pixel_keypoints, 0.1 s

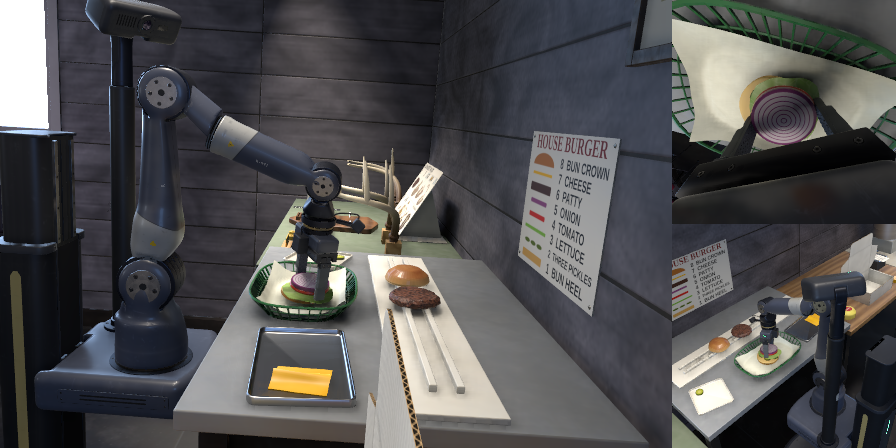R -55 126 1165, -14 94 32, 47 35 -81, 81. Base. Camera 391, 6 -98 -19

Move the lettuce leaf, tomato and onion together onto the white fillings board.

R479501503464570496484595501 B500500500
